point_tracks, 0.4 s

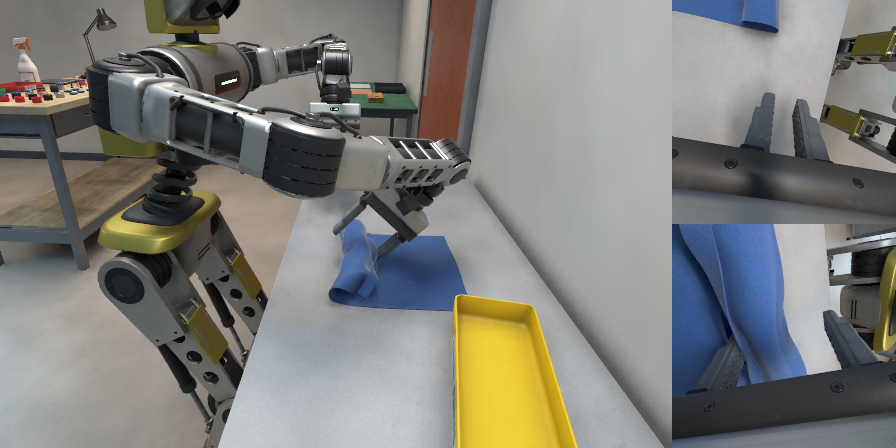R 37 34 754, -68 64 34, -73 -64 -24, 75. L -6 -139 924, -3 100 5, -100 -4 5, 20. Base. Camera 1241, 2 -91 -42
0: (405.1, 197.5, 0.713)
1: (374.1, 258.4, 0.766)
2: (336.3, 224.9, 0.742)
10: (334.3, 104.5, 0.918)
11: (323.5, 159.4, 0.925)
12: (341.4, 159.9, 0.923)
base: (0.000, 0.000, 0.000)

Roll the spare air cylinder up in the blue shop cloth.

0: (361.2, 177.4, 0.702)
1: (380.0, 244.9, 0.752)
2: (321.4, 236.3, 0.753)
10: (334.1, 104.1, 0.918)
11: (323.3, 159.1, 0.924)
12: (341.2, 159.6, 0.922)
